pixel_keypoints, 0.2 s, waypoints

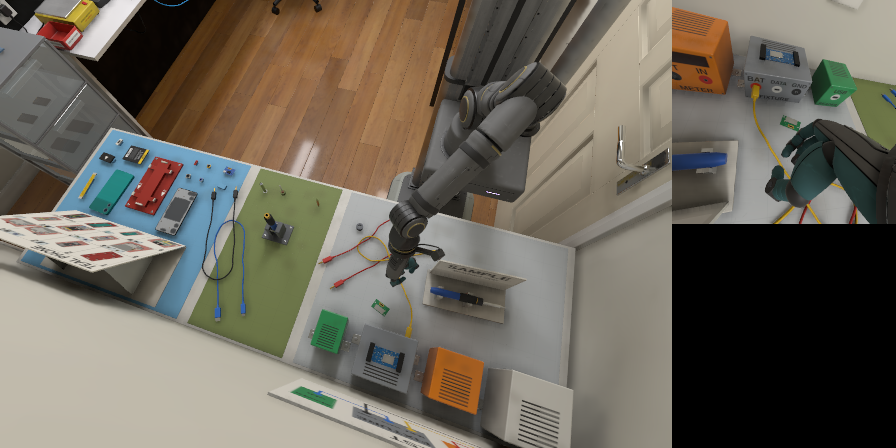R 187 133 826, 55 32 78, -68 70 19, 8, tips 15 25 91, 15 53 92, 5 37 63. Base. Camera 900, -7 -38 -92

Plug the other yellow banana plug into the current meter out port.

R556543523576555524573565517t500500500i500500500m500500500 B500500500
